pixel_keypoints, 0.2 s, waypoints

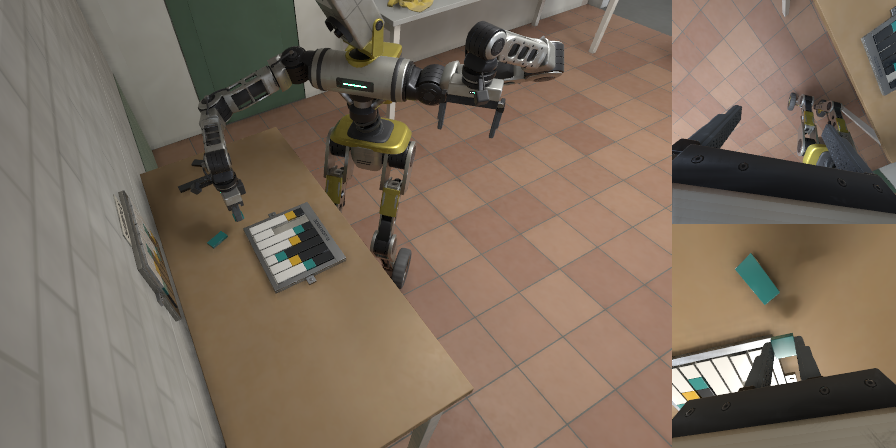R -307 -33 1258, 6 66 75, -46 -65 60, 29. L 312 -231 972, 5 65 75, -93 -24 27, 110. Base. Camera 975, -5 -66 -75

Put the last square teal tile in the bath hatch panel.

R412447492422494495418483490 L638286500 B500500500
